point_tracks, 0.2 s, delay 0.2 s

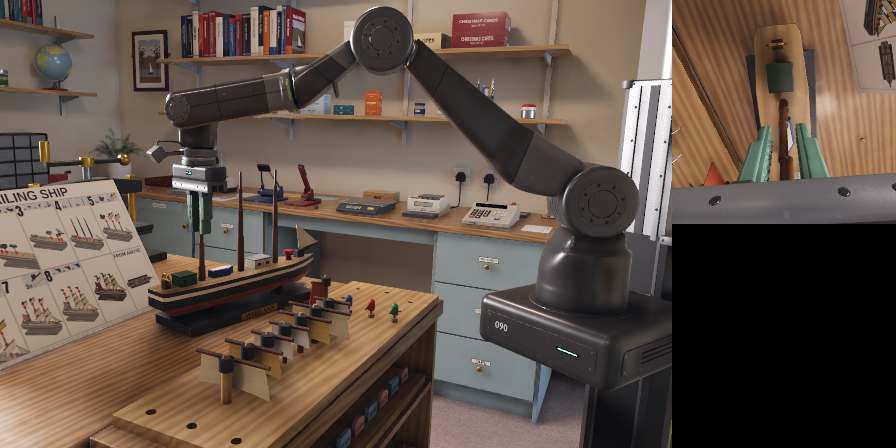R -265 5 1091, -2 98 18, -77 -14 63, 22. Base. Camera 403, 3 -98 -18
0: (198.1, 164.2, 1.069)
1: (206.0, 227.3, 1.078)
2: (192.9, 224.3, 1.104)
base: (0.000, 0.000, 0.000)

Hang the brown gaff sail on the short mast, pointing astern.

0: (198.1, 151.1, 1.064)
1: (206.0, 214.6, 1.073)
2: (192.8, 211.9, 1.099)
